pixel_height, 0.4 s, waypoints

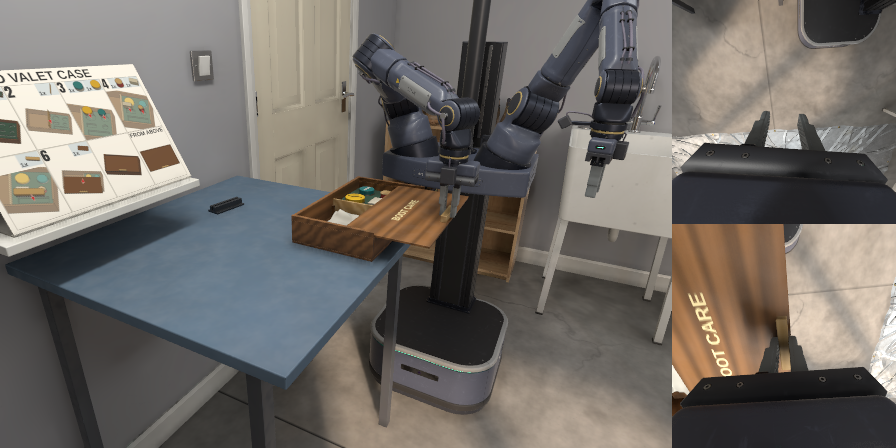R 268 370 965, 1 100 -1, 88 -1 -47, 13. L 591 309 955, 0 100 0, 60 0 80, 40. Base. Camera 451, 0 39 92, 100 -1 0

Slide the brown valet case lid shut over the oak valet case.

R420205082501499501487 L592188142 B500500500
